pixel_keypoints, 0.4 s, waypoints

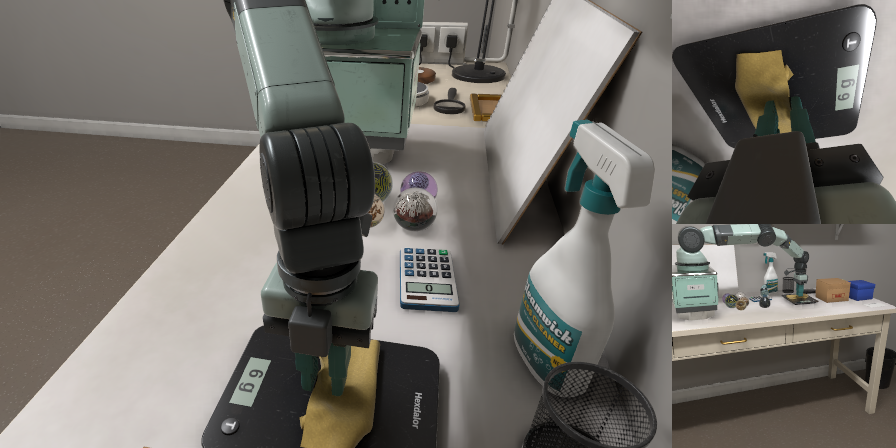R -11 152 465, 2 84 54, -98 -10 19, 19. Camera 425, -2 -84 -54

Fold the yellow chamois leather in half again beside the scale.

R491588496514729496476720496
